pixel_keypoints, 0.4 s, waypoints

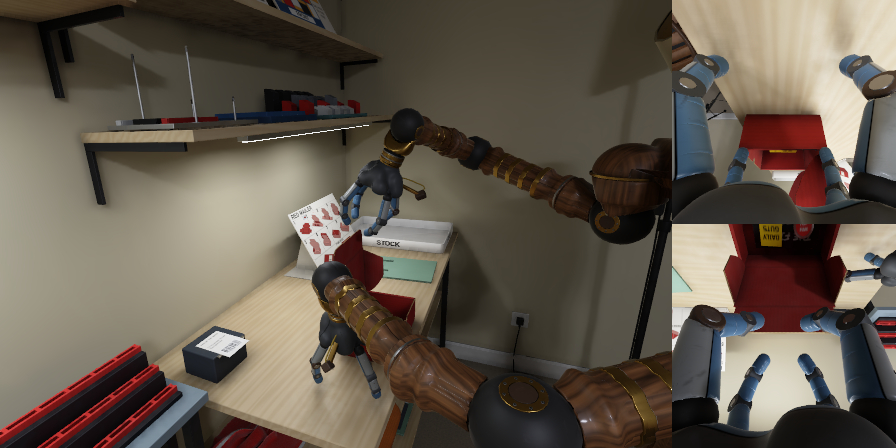R 72 -6 1026, -36 83 42, -88 -15 -46, 74, tips 0 -49 178, 44 0 178, 0 44 178, -44 0 178. L 48 329 919, 20 76 62, -89 41 -21, 185, tips 0 102 179, 102 0 179, 0 -102 179, -102 0 179. Base. Camera 1439, -4 -96 -29

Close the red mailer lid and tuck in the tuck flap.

R517436527519495524486489524t500502500i504500501m500503501r497500501 L511656506484727501551674503t500500500i500500500m502516504r507500501 B500499500
